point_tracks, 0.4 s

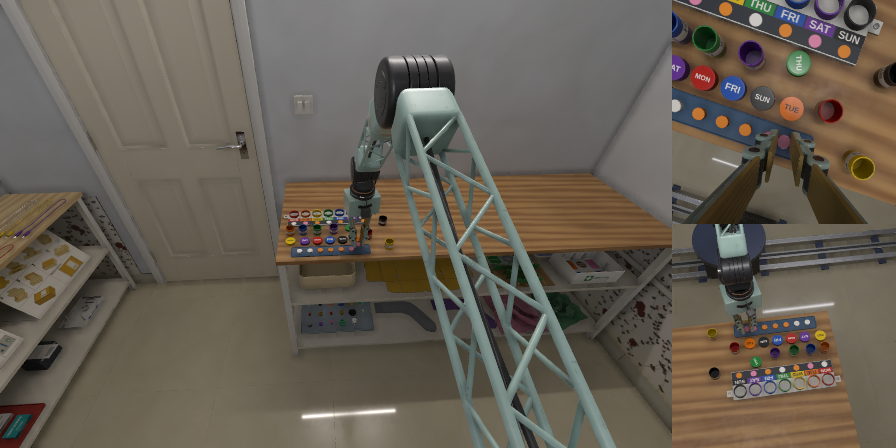R 90 68 1233, -2 75 66, 97 -16 20, 21. Camera 870, 0 -78 -62
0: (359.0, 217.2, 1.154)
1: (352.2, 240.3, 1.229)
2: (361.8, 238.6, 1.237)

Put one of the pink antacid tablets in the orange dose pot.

0: (335.1, 209.4, 1.168)
1: (330.3, 232.7, 1.244)
2: (339.2, 231.2, 1.252)
